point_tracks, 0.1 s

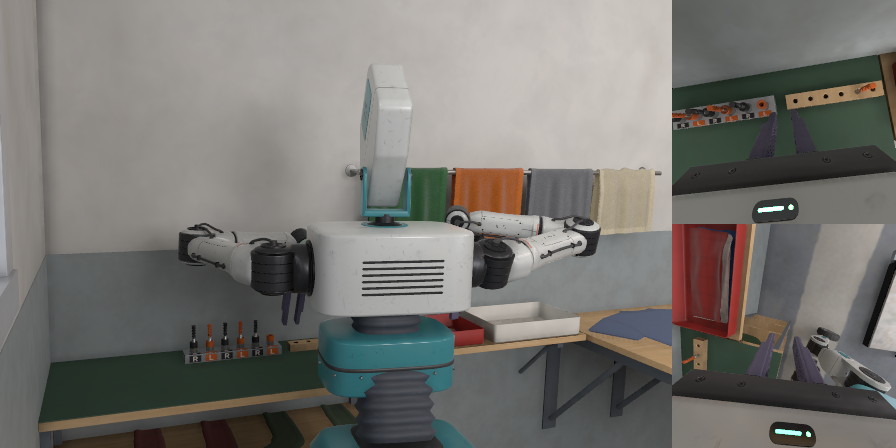R 305 235 1675, -3 96 26, 42 25 -87, 34. L -131 275 1796, -15 87 46, 94 -2 35, 25. Base. Camera 609, 2 -99 -13
0: (451.9, 268.3, 1.643)
1: (442.4, 306.6, 1.699)
2: (454.0, 314.2, 1.652)
10: (294.8, 283.8, 1.740)
11: (297.3, 317.7, 1.804)
12: (282.1, 318.8, 1.788)
base: (0.000, 0.000, 0.000)

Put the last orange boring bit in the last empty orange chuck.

0: (451.9, 268.3, 1.644)
1: (442.4, 306.6, 1.699)
2: (454.0, 314.2, 1.652)
10: (308.0, 283.1, 1.753)
11: (310.1, 316.7, 1.817)
12: (295.2, 317.8, 1.801)
